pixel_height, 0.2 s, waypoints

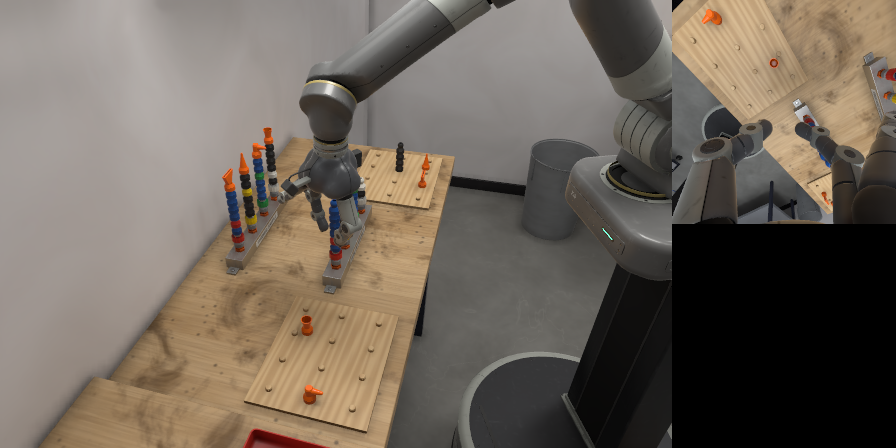R -23 625 829, -2 100 5, -60 -5 80, 30, tips 0 -28 176, 30 124 157, 0 25 178, -30 125 157. Base. Camera 840, -1 60 80, 100 2 0

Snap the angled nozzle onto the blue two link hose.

R326252194499513501501t500500500i500499500m500500500r500500500
